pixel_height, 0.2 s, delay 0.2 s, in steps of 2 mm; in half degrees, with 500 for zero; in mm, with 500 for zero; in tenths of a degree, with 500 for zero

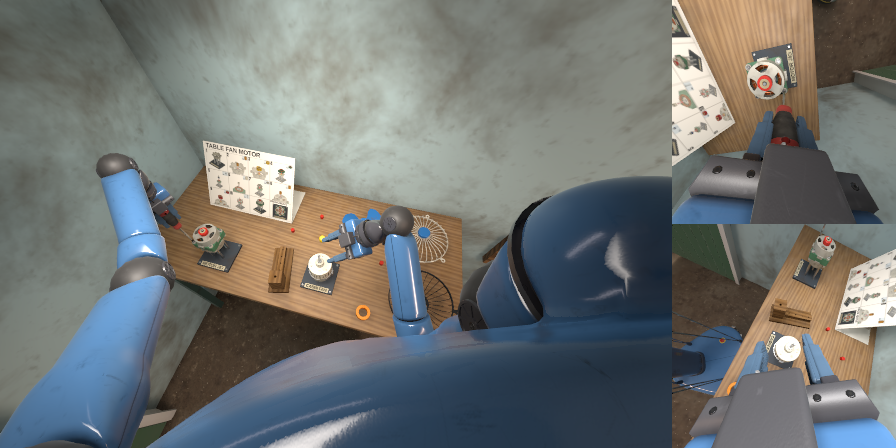R -16 626 312, -69 72 5, -25 -30 92, 50. L -534 652 434, 0 100 0, -60 0 -80, 31. Base. Camera 1752, 0 84 54, 100 0 0

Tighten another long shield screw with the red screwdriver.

R329248563 L169218552500446500469 B500500500
